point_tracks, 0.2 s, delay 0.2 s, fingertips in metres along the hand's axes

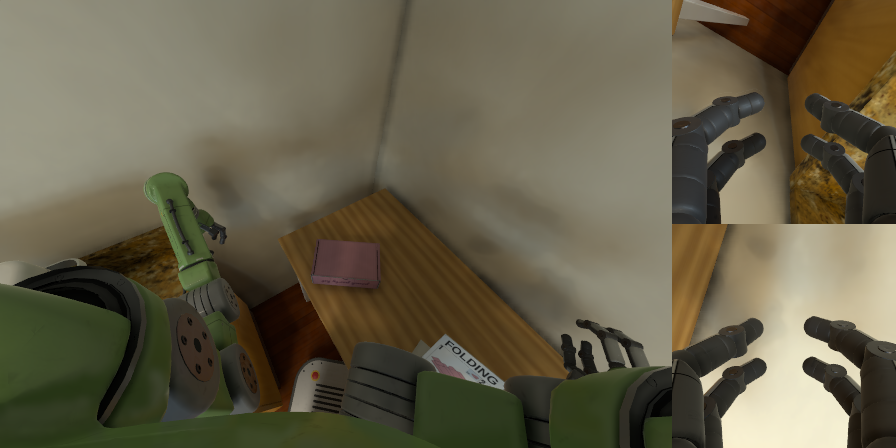R 512 232 459, 33 -43 84, 15 -85 -50, 30, tips 18 -23 146, 18 23 146, -18 23 147, -18 -23 147. L -412 67 745, 0 60 80, -49 70 -52, 30, tips 19 23 147, 18 -23 146, -18 -23 147, -18 23 146. Base. Camera 852, 0 -59 -80
0: (629.8, 400.0, 0.359)
1: (576.2, 343.1, 0.472)
2: (593.5, 328.4, 0.447)
3 thumb: (0.018, -0.023, 0.146)
4 index: (0.018, 0.023, 0.146)
5 middle: (-0.018, 0.023, 0.147)
6 ring: (-0.018, -0.023, 0.147)
10: (192.8, 221.4, 0.649)
11: (205.1, 248.9, 0.732)
12: (216.8, 237.6, 0.759)
13 thumb: (0.019, 0.023, 0.147)
14 index: (0.018, -0.023, 0.146)
15 middle: (-0.018, -0.023, 0.147)
16 ring: (-0.018, 0.023, 0.146)
base: (0.000, 0.000, 0.000)

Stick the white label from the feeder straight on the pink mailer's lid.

0: (628.8, 399.1, 0.359)
1: (575.6, 342.5, 0.472)
2: (592.8, 327.8, 0.447)
4 index: (0.018, 0.023, 0.147)
5 middle: (-0.018, 0.024, 0.147)
6 ring: (-0.018, -0.024, 0.147)
10: (192.8, 221.4, 0.650)
11: (205.1, 248.8, 0.733)
12: (216.8, 237.6, 0.759)
13 thumb: (0.019, 0.023, 0.146)
base: (-0.010, -0.002, -0.040)
